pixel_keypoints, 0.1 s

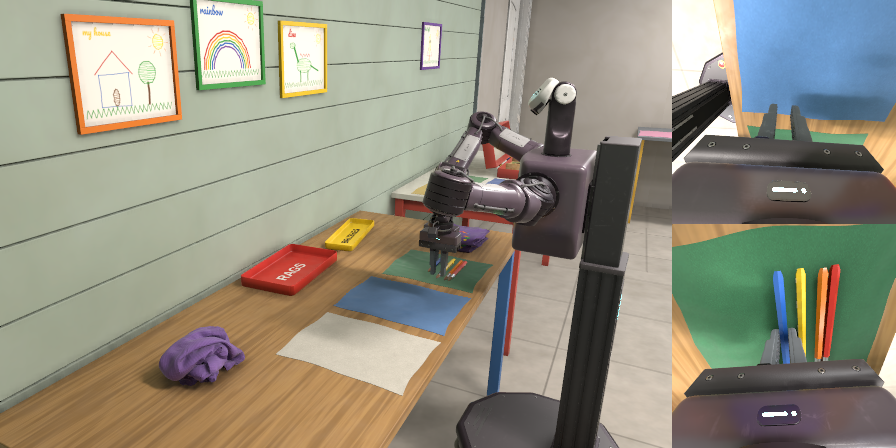R 349 119 1837, 0 95 31, 86 16 -48, 12. L 298 137 1590, 0 95 31, -86 -15 48, 19. Base. Camera 1486, 0 -95 -31

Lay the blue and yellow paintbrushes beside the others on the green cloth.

R604503501598552499604553502 L603510500 B500500500
